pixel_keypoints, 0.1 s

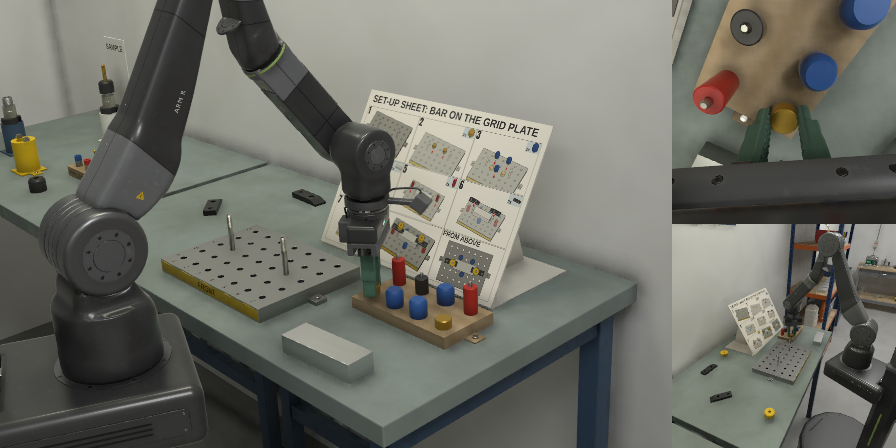R 57 96 1502, 7 93 37, -23 37 -90, 25. Camera 1547, -7 -93 -37

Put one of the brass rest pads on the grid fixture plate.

R530463494535564487533572502
